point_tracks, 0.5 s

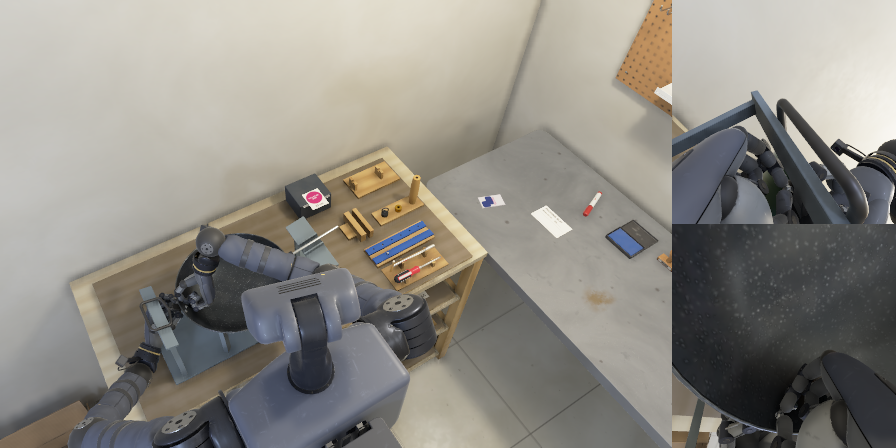R -413 211 1481, -81 57 16, 55 61 58, 0, tips 16 36 106, 19 54 107, 6 43 67, -9 41 60, -22 40 54. L -416 207 1486, 82 -57 2, 53 75 -40, 0, tips 17 -37 105, 19 -55 108, 7 -44 65, -10 -43 57, -22 -41 52. Base. Camera 1478, 2 -62 -78
0: (214.5, 277.1, 1.462)
1: (177.1, 300.2, 1.475)
2: (182.4, 304.1, 1.487)
3: (0.016, 0.036, 0.106)
4: (0.019, 0.054, 0.107)
5: (0.006, 0.043, 0.067)
6: (-0.009, 0.041, 0.060)
7: (-0.022, 0.040, 0.054)
10: (141.8, 326.3, 1.484)
11: (180.7, 303.7, 1.482)
12: (177.6, 297.7, 1.490)
13: (0.017, -0.037, 0.105)
14: (0.019, -0.055, 0.108)
15: (0.007, -0.044, 0.065)
16: (-0.010, -0.043, 0.057)
17: (-0.022, -0.041, 0.052)
base: (0.000, 0.000, 0.000)

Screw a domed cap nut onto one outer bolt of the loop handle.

0: (215.8, 277.3, 1.464)
1: (178.8, 302.2, 1.473)
2: (182.3, 300.0, 1.496)
3: (0.017, 0.033, 0.106)
4: (0.018, 0.060, 0.107)
5: (0.006, 0.043, 0.069)
6: (-0.009, 0.041, 0.062)
7: (-0.021, 0.040, 0.055)
10: (142.2, 326.3, 1.483)
11: (181.2, 303.8, 1.481)
12: (178.1, 297.7, 1.489)
13: (0.019, -0.039, 0.104)
14: (0.020, -0.051, 0.105)
17: (-0.022, -0.041, 0.053)
